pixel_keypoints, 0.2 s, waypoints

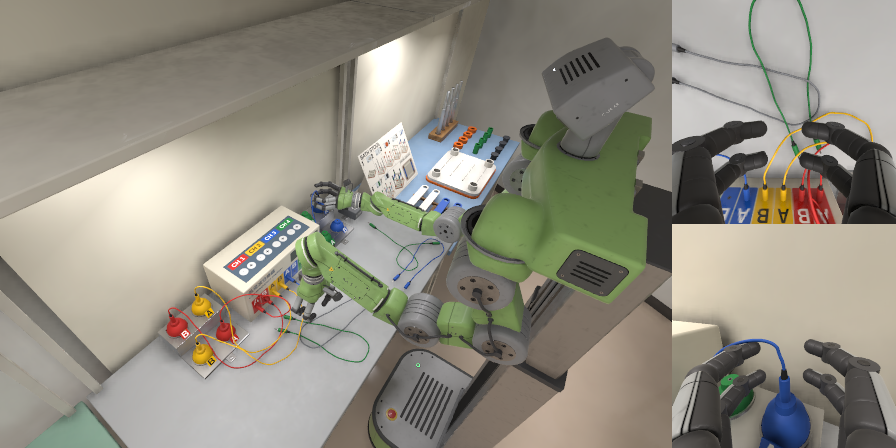R -80 -119 1362, -98 -16 12, 20 -67 72, 48, tips 18 -33 146, 18 30 146, -18 30 144, -18 -30 144. L -65 250 1016, -4 73 68, -58 54 -61, 33, tips 19 25 131, 18 -25 130, -18 -25 131, -18 25 130. Base. Camera 977, 3 -73 -68

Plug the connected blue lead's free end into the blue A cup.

R508461500476466490482443509t501482500i500517501m500519503r500482503 L477587501471635498484614503t500500501i500500500m500499500r500500500 B500500500
